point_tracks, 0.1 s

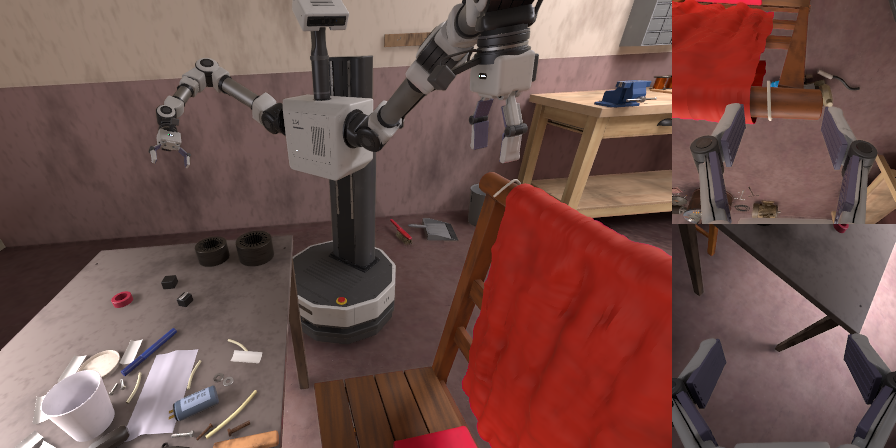R -592 -215 1147, 26 90 -35, -74 -4 -67, 96. L 250 -121 506, 16 86 49, -19 -46 87, 65. Camera 1220, -4 -88 -48
0: (167.8, 136.3, 1.189)
1: (187.5, 165.8, 1.186)
2: (152.4, 160.4, 1.109)
10: (499.6, 63.5, 0.447)
11: (477.0, 140.4, 0.543)
12: (510.4, 154.3, 0.469)

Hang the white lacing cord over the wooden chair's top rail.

0: (167.9, 136.3, 1.190)
1: (187.5, 165.7, 1.187)
2: (152.4, 160.3, 1.109)
10: (483.9, 46.8, 0.450)
11: (459.5, 124.3, 0.559)
12: (502.0, 140.2, 0.459)
